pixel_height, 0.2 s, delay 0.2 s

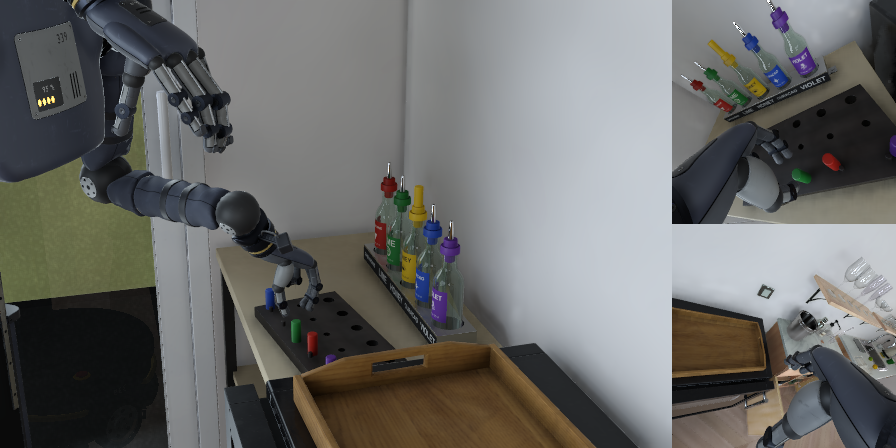R -168 253 913, 0 100 0, 93 0 -36, 96, tips 15 -12 123, 21 106 124, 4 106 125, -13 107 122, -28 104 102. L -71 729 1474, 0 100 0, -77 0 -63, 31, tips 15 -24 124, 24 -70 125, 6 -70 125, -10 -40 66, -21 -40 59. Base. Camera 819, 0 36 93, 100 0 0

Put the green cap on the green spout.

R170129565 L295307086500500500499t500501500i500501500m500500500r500500500l500500500 B500500500
